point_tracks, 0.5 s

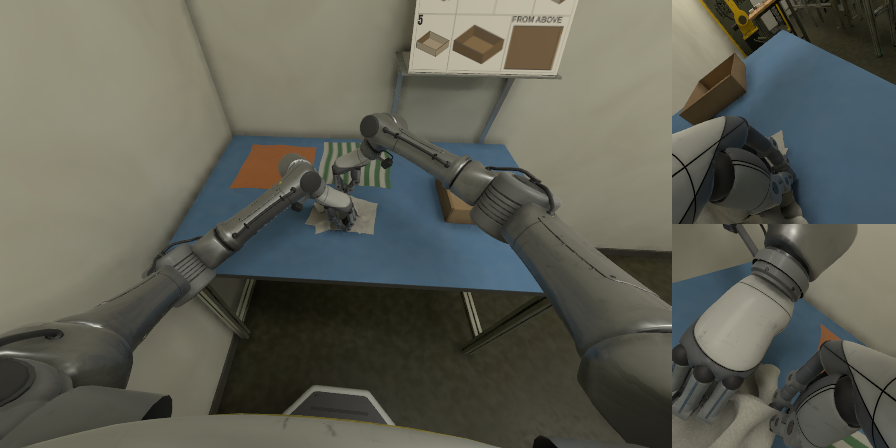R 31 -104 793, 0 66 76, -100 -6 5, 0, tips 18 47 132, 27 59 136, 6 43 131, -11 51 132. L 7 7 773, 0 64 77, -100 0 0, 0, tips 22 -66 127, 26 -72 135, 7 -63 132, -12 -68 131. Base. Head 5 50. Camera 1415, 0 -64 -77
0: (345.8, 158.4, 0.702)
1: (347.7, 190.6, 0.793)
2: (341.5, 190.3, 0.794)
3: (0.018, 0.047, 0.132)
4: (0.027, 0.059, 0.136)
5: (0.006, 0.043, 0.131)
6: (-0.011, 0.051, 0.132)
10: (337.6, 197.7, 0.681)
11: (334.0, 225.3, 0.773)
12: (340.5, 225.3, 0.773)
13: (0.022, -0.066, 0.127)
14: (0.026, -0.072, 0.135)
15: (0.007, -0.063, 0.132)
16: (-0.012, -0.068, 0.131)
base: (0.000, 0.000, 0.000)
head: (0.086, 0.871)

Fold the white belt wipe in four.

0: (345.3, 166.1, 0.730)
1: (347.2, 196.3, 0.820)
2: (341.2, 196.0, 0.822)
3: (0.022, 0.079, 0.115)
4: (0.020, 0.035, 0.125)
5: (0.005, 0.040, 0.129)
6: (-0.011, 0.052, 0.132)
10: (337.5, 195.4, 0.674)
11: (327.6, 223.5, 0.766)
12: (346.7, 223.4, 0.767)
13: (0.014, -0.023, 0.134)
14: (0.025, -0.079, 0.135)
15: (0.007, -0.078, 0.135)
16: (-0.012, -0.078, 0.131)
